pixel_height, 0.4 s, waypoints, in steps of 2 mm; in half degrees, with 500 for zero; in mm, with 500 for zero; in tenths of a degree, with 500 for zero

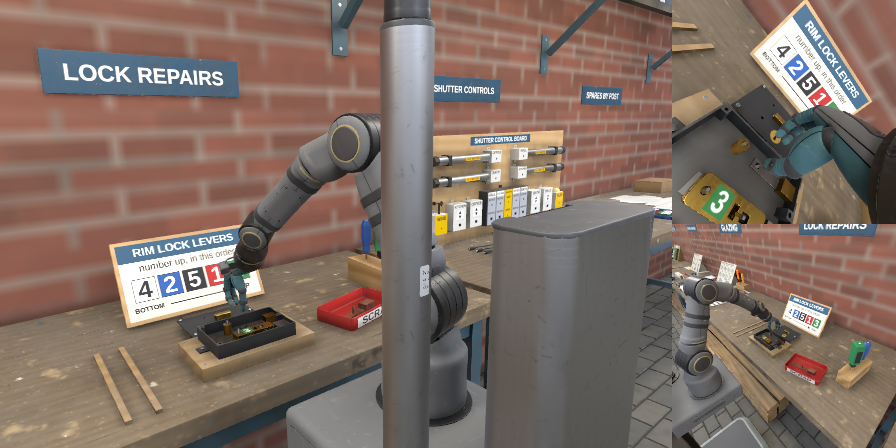R -232 377 975, 2 100 3, -61 -1 80, 31, tips 12 17 104, 20 61 106, 5 62 106. Base. Camera 1352, -1 20 98, 100 3 0

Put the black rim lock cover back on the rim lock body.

R220296481498501502503t500498500i500501500m500502500 B500500500
